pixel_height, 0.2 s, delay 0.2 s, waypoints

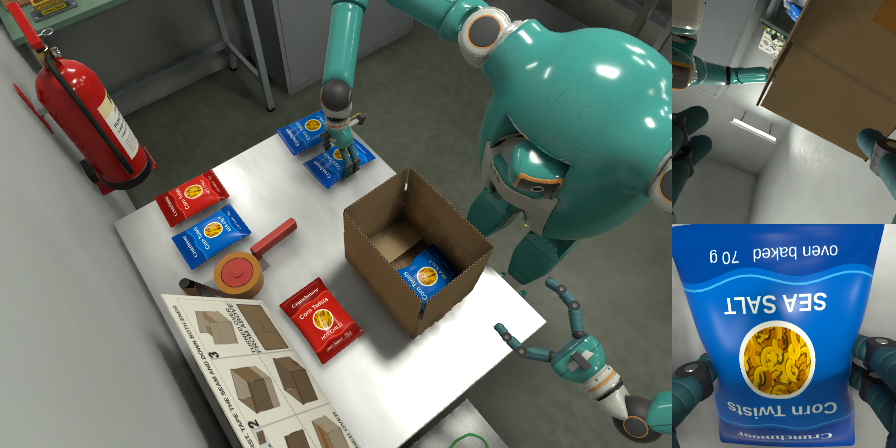R -34 971 788, -1 100 0, 61 0 -79, 81, tips 0 -52 146, 12 46 146, -12 46 146. L 318 808 296, -58 -2 81, -73 44 -52, 106, tips 0 62 145, 12 -61 147, -12 -61 147. Base. Camera 987, -4 86 52, 100 4 0

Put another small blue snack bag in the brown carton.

R339144088500499500479t500505500i500496500m500494500 L527307180500500500501t500500500i500500500m500500500 B500500500
